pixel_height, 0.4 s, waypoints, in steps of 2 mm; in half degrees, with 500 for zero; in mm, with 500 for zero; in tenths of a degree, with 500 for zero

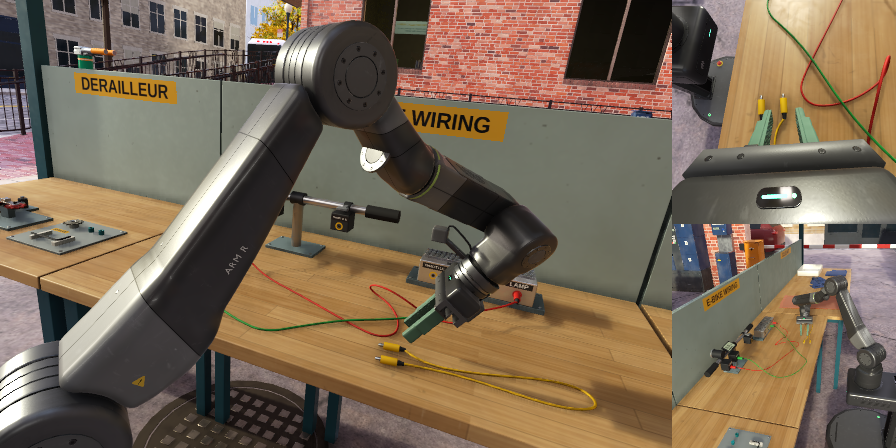R 159 357 609, -59 79 14, 22 0 97, 32. Base. Camera 1208, 3 30 96, 100 -9 0

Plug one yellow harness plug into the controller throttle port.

R395342408500501500500
